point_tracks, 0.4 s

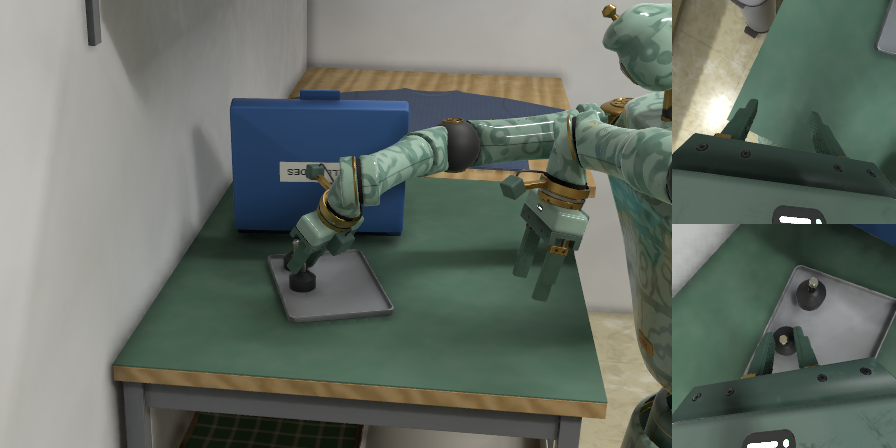R -55 63 1727, -44 61 66, 67 -27 69, 27. L 276 79 1475, -26 91 31, -17 -36 92, 70. Base. Camera 747, 2 -93 -37
0: (333.4, 216.0, 1.648)
1: (291.9, 265.1, 1.710)
2: (311.6, 256.7, 1.743)
10: (558.0, 200.9, 1.437)
11: (519.7, 266.2, 1.516)
12: (541.7, 292.6, 1.433)
base: (0.000, 0.000, 0.000)

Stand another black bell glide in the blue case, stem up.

0: (333.0, 216.0, 1.648)
1: (297.2, 262.7, 1.720)
2: (305.7, 259.1, 1.734)
10: (558.0, 200.9, 1.437)
11: (519.7, 266.2, 1.516)
12: (541.8, 292.6, 1.433)
